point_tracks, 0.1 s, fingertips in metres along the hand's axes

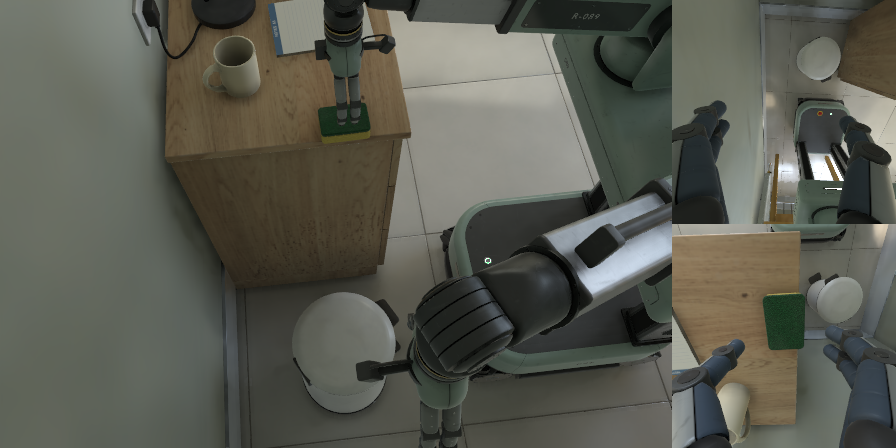R 14 -234 1034, 2 43 90, 13 89 -43, 89, tips 0 -53 146, 12 53 147, -12 53 147. L 105 185 675, 2 43 90, -11 -89 43, 126, tips 0 72 146, 12 -71 147, -12 -71 147. Camera 1735, -2 -43 -90
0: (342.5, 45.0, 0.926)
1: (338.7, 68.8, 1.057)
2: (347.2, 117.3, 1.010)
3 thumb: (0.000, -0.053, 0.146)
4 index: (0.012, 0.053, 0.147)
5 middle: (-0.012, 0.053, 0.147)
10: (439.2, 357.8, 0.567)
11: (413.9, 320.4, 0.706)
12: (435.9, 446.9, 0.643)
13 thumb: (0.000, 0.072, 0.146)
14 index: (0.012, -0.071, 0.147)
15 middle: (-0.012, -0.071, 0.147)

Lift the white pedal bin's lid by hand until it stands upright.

0: (342.6, 59.6, 0.956)
1: (339.1, 81.8, 1.087)
2: (346.9, 127.7, 1.041)
3 thumb: (0.000, -0.052, 0.146)
4 index: (0.012, 0.054, 0.147)
5 middle: (-0.012, 0.054, 0.147)
10: (422.4, 347.5, 0.600)
11: (404.4, 325.0, 0.735)
12: (421.9, 427.8, 0.676)
13 thumb: (0.000, 0.061, 0.146)
14 index: (0.012, -0.060, 0.147)
15 middle: (-0.012, -0.060, 0.147)
